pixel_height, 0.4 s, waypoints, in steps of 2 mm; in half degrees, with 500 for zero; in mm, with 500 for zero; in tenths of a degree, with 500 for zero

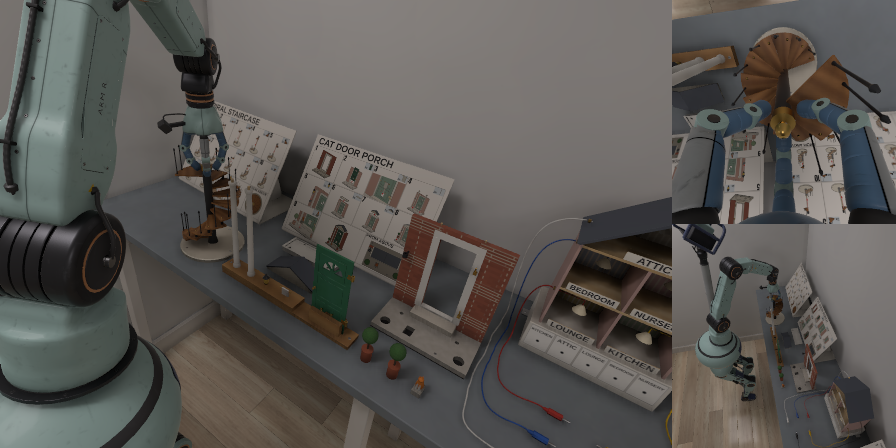R -280 388 848, 0 100 1, -31 0 95, 32, tips 0 -24 147, 21 12 146, -21 12 147. Base. Camera 1418, 5 52 85, 100 -10 0

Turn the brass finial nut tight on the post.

R206165515499404500499i500501500m500500500 B500500500
